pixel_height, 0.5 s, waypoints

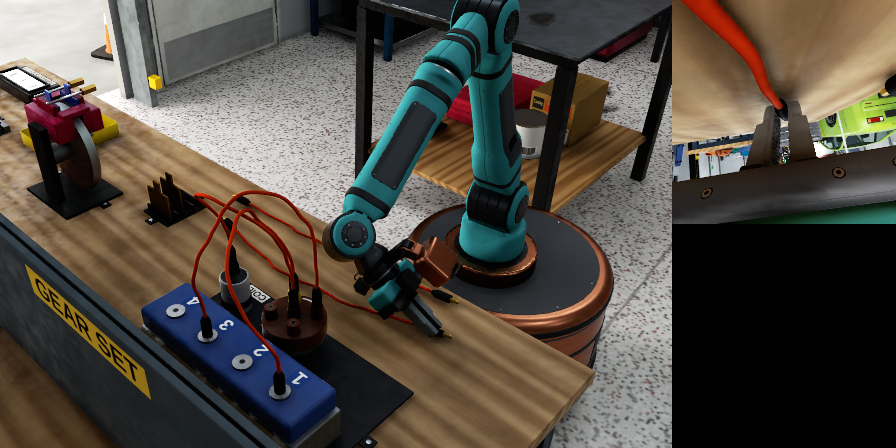R 170 912 962, 68 63 -38, 48 1 88, 10. Camera 929, 0 58 82, 100 1 0

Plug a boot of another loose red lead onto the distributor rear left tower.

R407301102510494562491
